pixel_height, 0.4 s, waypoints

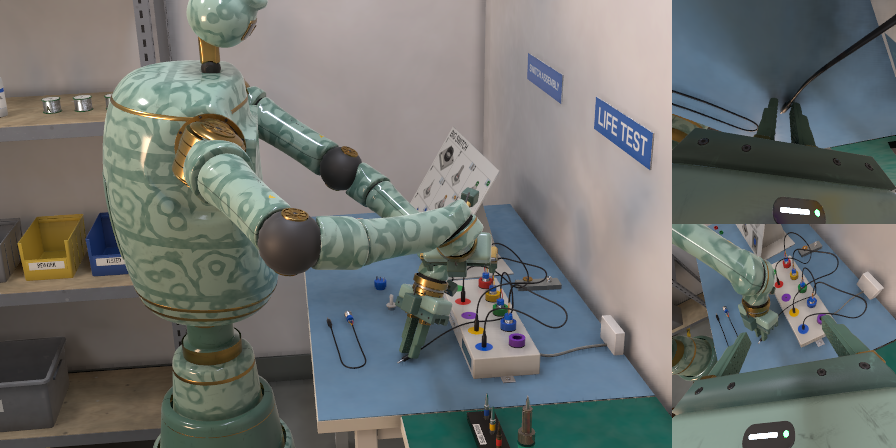R 196 646 1470, 16 64 75, 98 -1 -20, 100. L 111 878 1586, -32 92 -22, 58 0 -82, 18. Base. Camera 898, -2 35 93, 100 4 0

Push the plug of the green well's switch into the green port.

R460264251 L408350019499500500499 B500500500
